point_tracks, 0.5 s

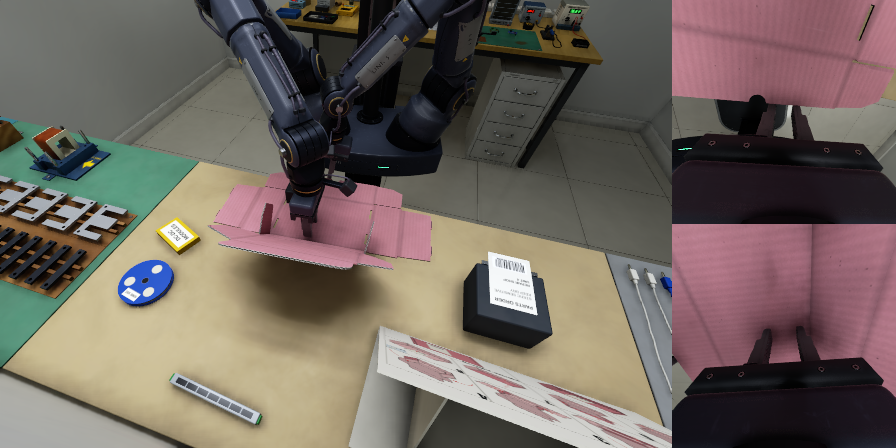R -60 2 702, -2 65 76, -21 74 -64, 35. L -33 -139 825, -15 61 78, -98 -21 -3, 22. Base. Camera 554, 2 -64 -76
0: (306.6, 186.1, 0.611)
1: (312.4, 215.5, 0.720)
2: (306.2, 232.9, 0.685)
10: (329.1, 136.1, 0.732)
11: (315.6, 171.0, 0.824)
12: (330.5, 174.1, 0.825)
base: (0.000, 0.000, 0.000)

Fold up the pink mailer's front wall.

0: (306.6, 191.3, 0.623)
1: (312.3, 219.3, 0.732)
2: (306.2, 236.7, 0.697)
10: (330.8, 135.0, 0.734)
11: (316.3, 171.2, 0.822)
12: (330.5, 176.3, 0.818)
